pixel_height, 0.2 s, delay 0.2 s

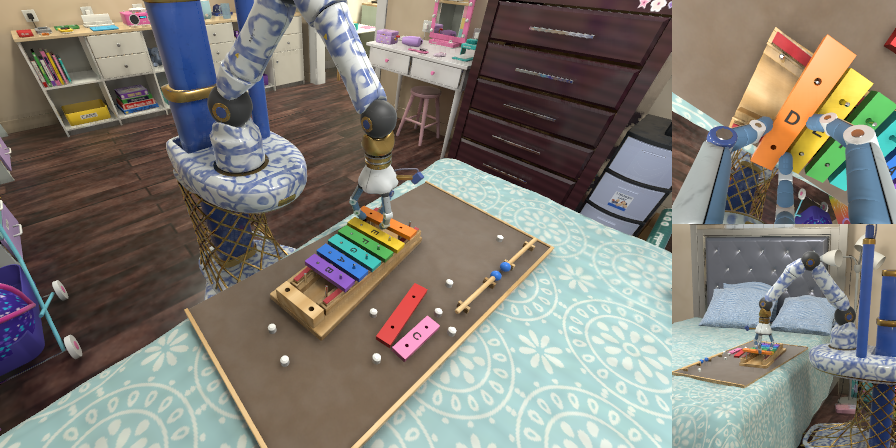R 113 505 644, 9 100 0, -65 6 -75, 47, tips 0 -23 149, 29 20 147, -30 20 145. Base. Camera 597, 1 64 77, 100 -1 0

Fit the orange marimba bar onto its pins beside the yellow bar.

R377215091500500500502t500498500i501501500m498501500 B500500500
